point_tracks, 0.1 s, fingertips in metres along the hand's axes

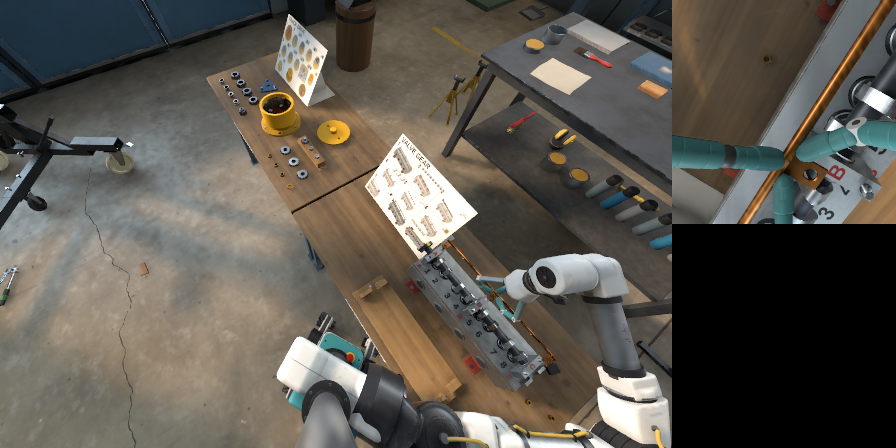R 492 224 797, 6 40 91, -84 52 -18, 13, tips 0 -6 166, 15 8 167, -14 8 167. Base. Camera 1008, -1 -44 -90
0: (513.3, 287.4, 0.687)
1: (494.7, 291.0, 0.799)
2: (487.1, 296.9, 0.794)
3 thumb: (0.000, -0.006, 0.166)
4 index: (0.015, 0.008, 0.167)
5 middle: (-0.014, 0.008, 0.167)
base: (0.000, 0.000, 0.000)

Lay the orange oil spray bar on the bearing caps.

0: (511.2, 288.9, 0.692)
1: (494.3, 291.2, 0.805)
2: (486.6, 297.1, 0.800)
3 thumb: (0.000, 0.001, 0.163)
4 index: (-0.018, -0.002, 0.143)
5 middle: (0.019, -0.003, 0.141)
